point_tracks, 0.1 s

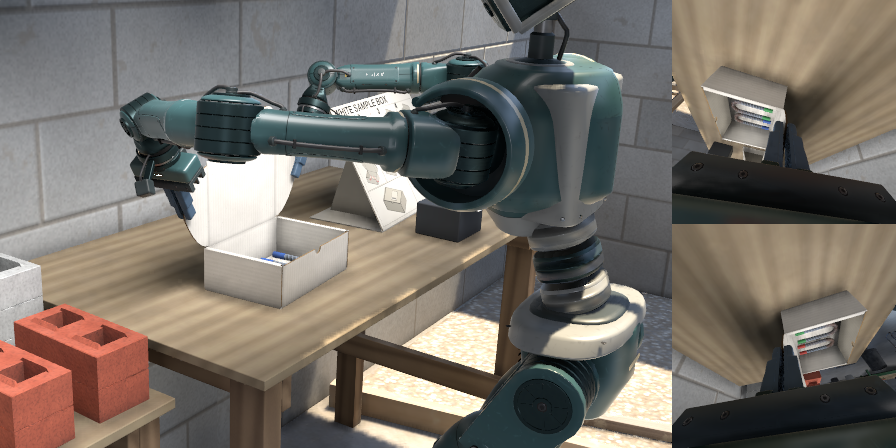R -88 -110 1846, -29 95 -14, 84 18 -52, 3. L -262 -23 1546, 20 70 69, -91 -14 40, 5. Base. Camera 1398, 4 -95 -30
0: (309.5, 116.2, 1.863)
1: (287.9, 169.1, 1.852)
2: (296.9, 170.7, 1.840)
10: (161.6, 158.0, 1.463)
11: (178.4, 208.8, 1.551)
12: (190.5, 210.7, 1.541)
base: (0.000, 0.000, 0.000)

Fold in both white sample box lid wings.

0: (318.7, 117.8, 1.850)
1: (293.6, 169.9, 1.847)
2: (301.2, 171.9, 1.832)
10: (174.1, 158.9, 1.455)
11: (184.9, 209.4, 1.544)
12: (196.7, 210.7, 1.539)
